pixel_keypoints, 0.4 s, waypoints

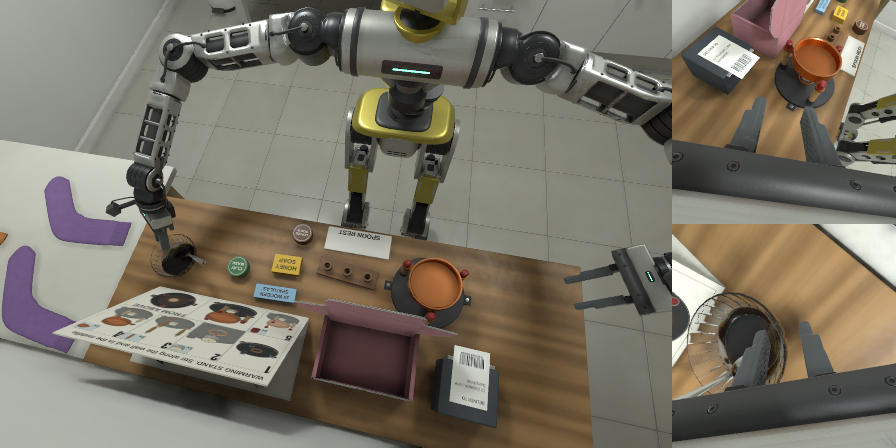R -478 47 933, -14 76 64, -65 -56 51, 32. L 452 128 636, -77 34 55, -11 -91 40, 38. Base. Camera 889, -6 -40 -91

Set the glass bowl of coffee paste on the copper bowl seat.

R319474503331532503324516502 L820577500 B500500500
